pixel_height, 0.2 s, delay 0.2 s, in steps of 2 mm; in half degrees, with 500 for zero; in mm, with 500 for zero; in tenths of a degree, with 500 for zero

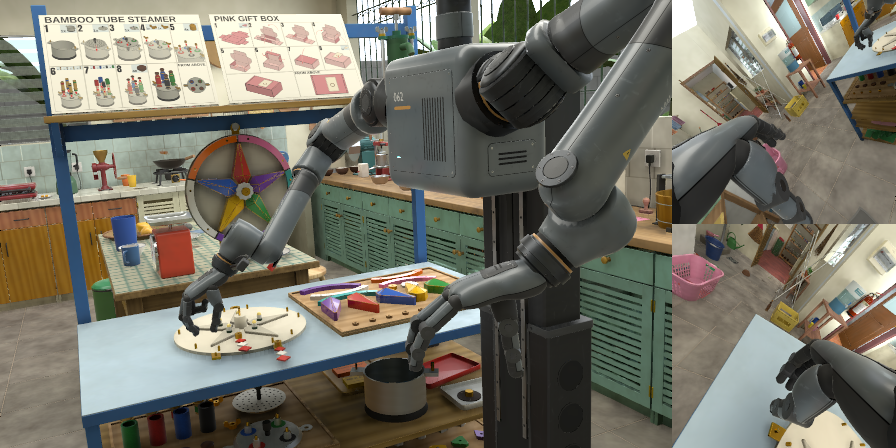R -331 459 1339, 0 100 1, -98 0 -18, 23, tips 17 27 124, 25 66 125, 6 66 124, -13 41 67. L 134 298 694, -20 98 2, 98 20 -9, 96, tips 17 13 122, 29 -106 123, 6 -107 125, -18 -107 121. Base. Camera 1381, -1 18 98, 100 7 0

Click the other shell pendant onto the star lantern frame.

R219315461500464500501t500500500i500500501m500499500r500500499 L465358541
